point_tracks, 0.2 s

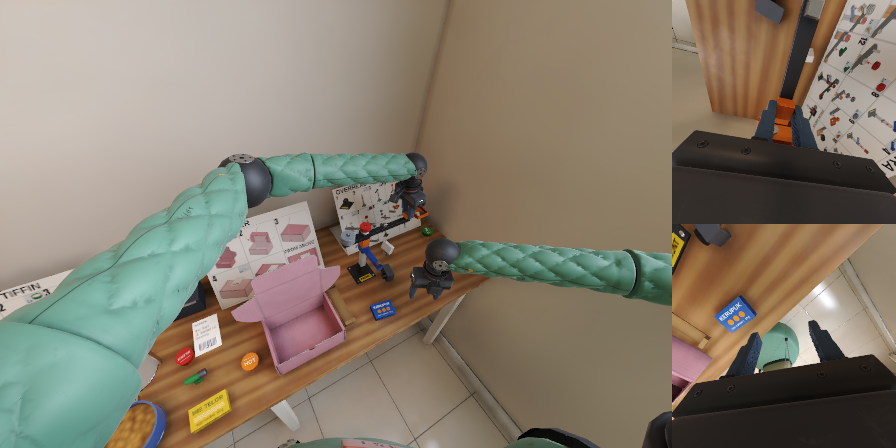R 286 231 799, 1 72 69, 100 4 -5, 66. L 268 -40 914, 15 66 74, -46 -61 64, 21. Base. Camera 864, 0 -72 -69
0: (432.4, 272.4, 0.716)
1: (409.2, 293.1, 0.802)
2: (435.9, 294.5, 0.797)
10: (409.2, 187.7, 0.826)
11: (403.2, 209.2, 0.927)
12: (410.4, 215.7, 0.901)
base: (0.000, 0.000, 0.000)

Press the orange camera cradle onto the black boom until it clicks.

0: (432.4, 272.4, 0.716)
1: (409.2, 293.1, 0.801)
2: (436.0, 294.5, 0.797)
10: (409.1, 188.0, 0.826)
11: (404.9, 211.1, 0.921)
12: (408.4, 214.2, 0.908)
